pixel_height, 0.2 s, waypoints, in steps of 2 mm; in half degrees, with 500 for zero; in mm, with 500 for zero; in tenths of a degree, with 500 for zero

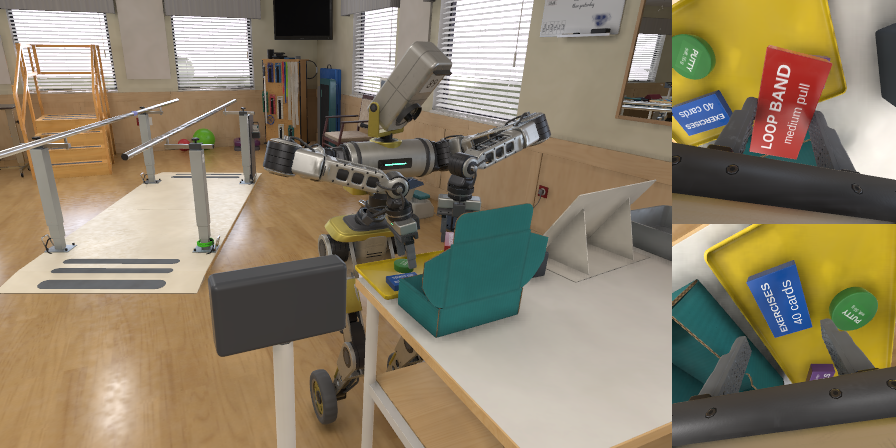R 196 512 1114, 21 98 4, -22 0 98, 73. L 338 480 1172, 0 100 0, 97 0 -24, 54. Base. Camera 1399, 0 35 94, 100 -1 0

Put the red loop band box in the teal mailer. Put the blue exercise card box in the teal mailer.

R405258441500493500503 L460243460499481499495 B500500500
